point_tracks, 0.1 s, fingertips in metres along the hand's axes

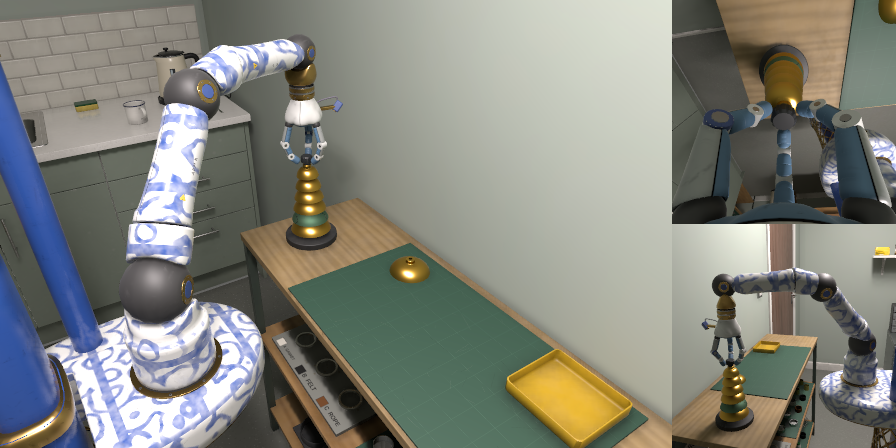R -74 -169 1206, 3 86 51, -13 51 -85, 33, tips 0 -24 147, 22 12 147, -21 12 147. Base. Camera 706, -3 -86 -51
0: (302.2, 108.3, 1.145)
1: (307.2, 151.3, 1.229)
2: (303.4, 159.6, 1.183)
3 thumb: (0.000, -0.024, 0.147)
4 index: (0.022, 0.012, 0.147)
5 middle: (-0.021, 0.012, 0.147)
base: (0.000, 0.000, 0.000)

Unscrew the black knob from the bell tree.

0: (302.2, 108.3, 1.145)
1: (307.0, 151.9, 1.225)
2: (303.8, 158.8, 1.187)
3 thumb: (0.000, -0.019, 0.147)
4 index: (0.018, 0.009, 0.147)
5 middle: (-0.017, 0.009, 0.147)
